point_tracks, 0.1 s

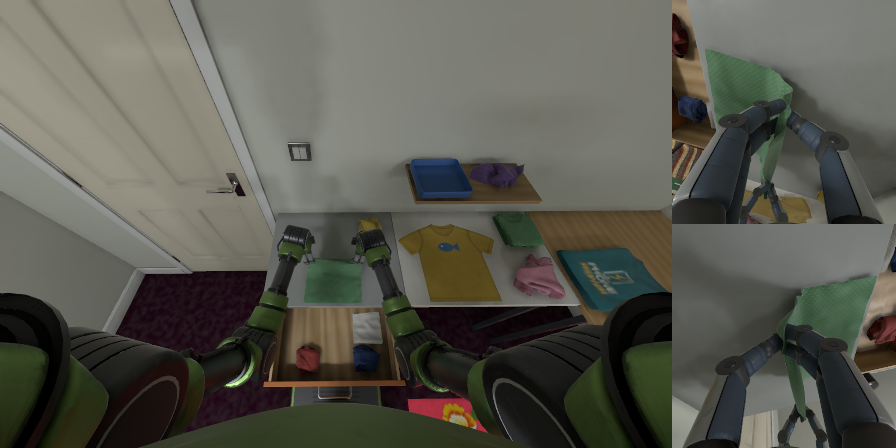R 88 148 956, -16 64 75, -8 75 -66, 0, tips 0 -7 146, 12 4 147, -12 3 147. L -109 148 955, 13 69 71, -10 -70 70, 0, tips 0 5 147, 12 -6 148, -12 -5 148. Base. Head 0 55. Camera 1760, 0 -57 -82
0: (362.7, 241.2, 0.866)
1: (355.6, 255.6, 0.962)
2: (355.6, 259.6, 0.949)
3: (0.000, -0.007, 0.146)
4: (0.012, 0.004, 0.147)
5: (-0.012, 0.003, 0.147)
10: (302.8, 239.9, 0.869)
11: (309.3, 255.9, 0.962)
12: (309.4, 259.7, 0.948)
13: (0.000, 0.005, 0.147)
14: (0.012, -0.006, 0.148)
15: (-0.012, -0.005, 0.148)
base: (0.000, 0.000, 0.000)
head: (-0.001, 0.959)

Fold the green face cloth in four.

0: (364.0, 248.4, 0.842)
1: (356.2, 258.5, 0.948)
2: (356.0, 262.9, 0.937)
3: (0.000, 0.006, 0.140)
4: (0.012, -0.007, 0.142)
5: (-0.012, -0.007, 0.142)
10: (301.8, 246.0, 0.847)
11: (308.6, 258.6, 0.948)
12: (308.7, 262.8, 0.936)
13: (0.000, -0.011, 0.139)
14: (0.012, 0.008, 0.142)
15: (-0.012, 0.010, 0.142)
